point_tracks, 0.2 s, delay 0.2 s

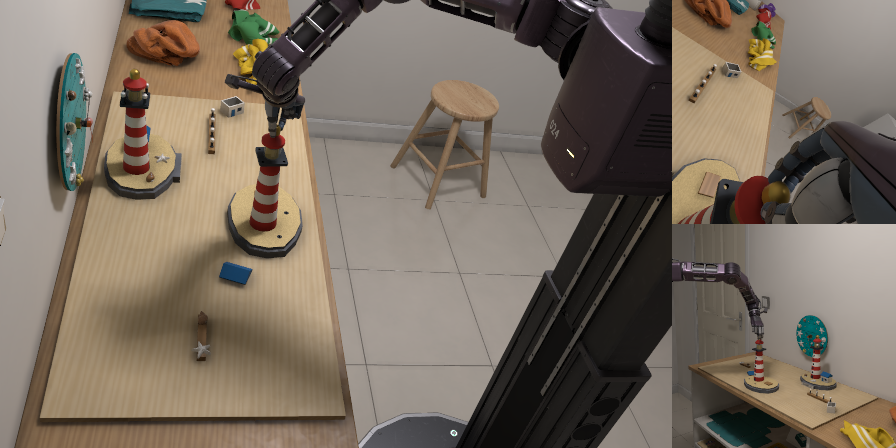R -119 -187 1355, -16 75 64, 24 -60 76, 13, tips 12 26 104, 19 51 105, 5 53 104, -9 36 47, -18 35 43. Base. Camera 1032, 17 -75 -64
0: (281.1, 72.5, 1.278)
1: (271.5, 131.5, 1.342)
2: (276.7, 122.9, 1.368)
3: (0.012, 0.026, 0.104)
4: (0.019, 0.051, 0.105)
5: (0.005, 0.053, 0.104)
6: (-0.009, 0.036, 0.047)
7: (-0.018, 0.035, 0.043)
base: (0.000, 0.000, 0.000)

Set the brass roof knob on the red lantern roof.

0: (281.9, 72.9, 1.279)
1: (269.5, 131.4, 1.343)
2: (279.8, 124.0, 1.368)
3: (0.012, 0.024, 0.104)
4: (0.019, 0.053, 0.105)
5: (0.005, 0.055, 0.104)
6: (-0.009, 0.035, 0.047)
